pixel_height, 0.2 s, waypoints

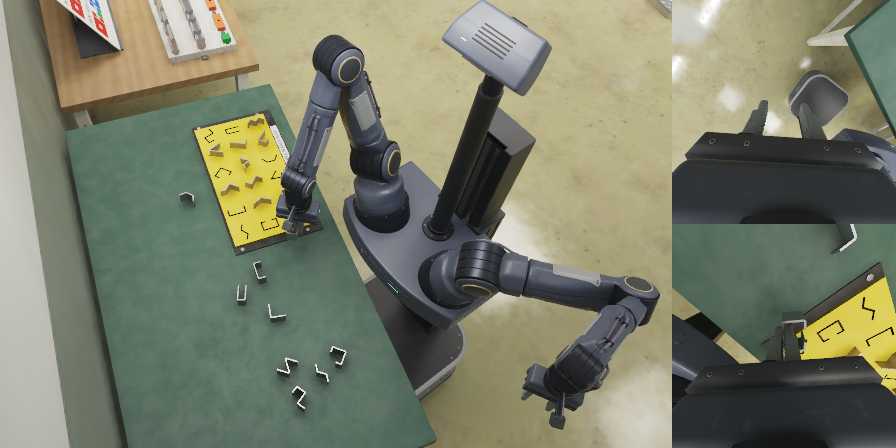R -27 1370 867, 0 100 0, -98 0 19, 2. L 521 1260 367, 0 100 0, -91 0 41, 45. Base. Camera 1457, 5 84 54, 100 -6 0

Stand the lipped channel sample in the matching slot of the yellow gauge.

R293225088500518500498 L537399197 B500500500
